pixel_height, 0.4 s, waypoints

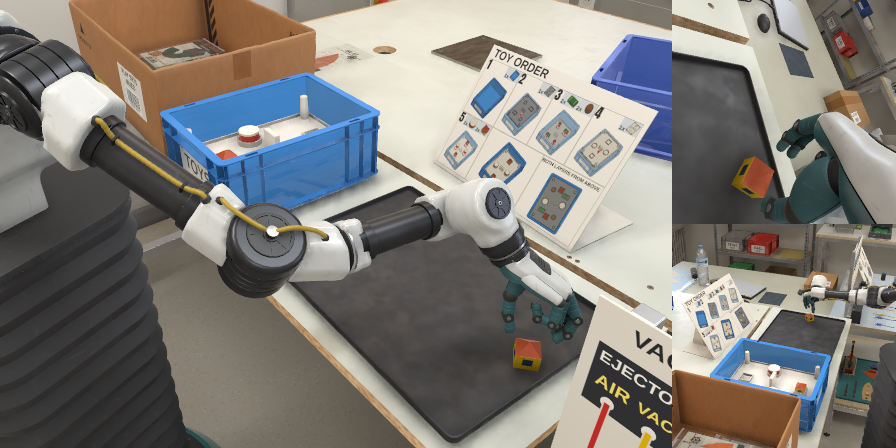R 294 670 667, -4 98 -17, 98 0 -22, 52, tips 15 13 125, 24 80 126, 6 81 125, -10 40 66, -22 39 60. Base. Camera 746, 0 58 82, 100 1 0

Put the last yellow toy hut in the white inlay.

R528347033500501500501t500500500i500499500m500501500r500500500l500500499 B500500500
